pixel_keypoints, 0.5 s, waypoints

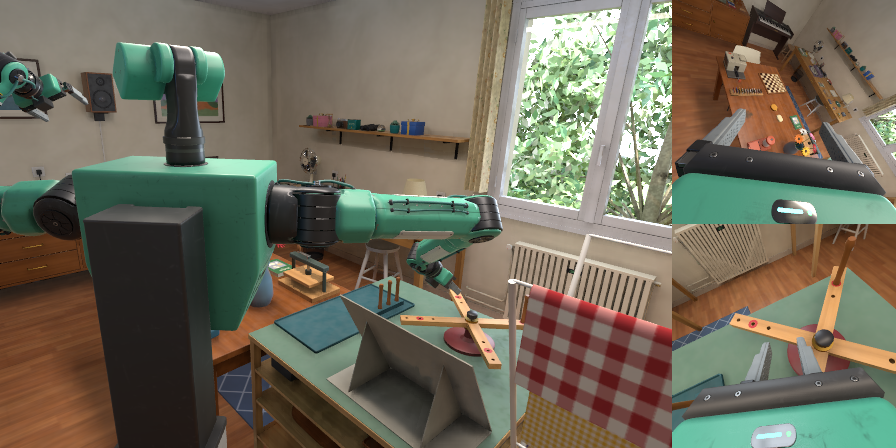R 406 223 1413, 65 57 50, 42 28 -87, 38. L -786 -333 1172, 2 16 99, 91 -42 4, 110. Base. Camera 786, 3 -96 -29

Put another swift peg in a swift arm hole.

R540558551557577547565587548 L197298501250314500208341501 B500500500
